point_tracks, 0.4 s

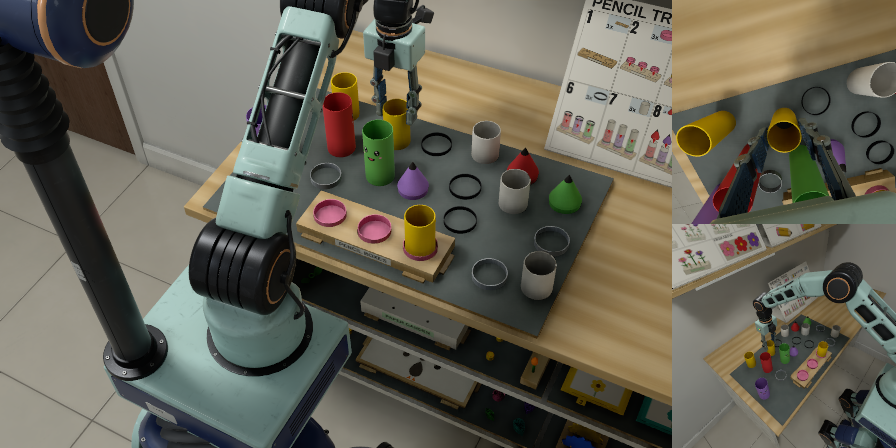R 115 -220 1657, 8 67 74, 86 33 -38, 51. Base. Camera 1189, -8 -66 -74
0: (394.0, 56.2, 1.568)
1: (379.2, 102.2, 1.671)
2: (412.3, 112.5, 1.644)
base: (0.000, 0.000, 0.000)

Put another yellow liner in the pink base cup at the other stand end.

0: (393.9, 49.0, 1.557)
1: (379.5, 96.0, 1.658)
2: (411.5, 105.8, 1.633)
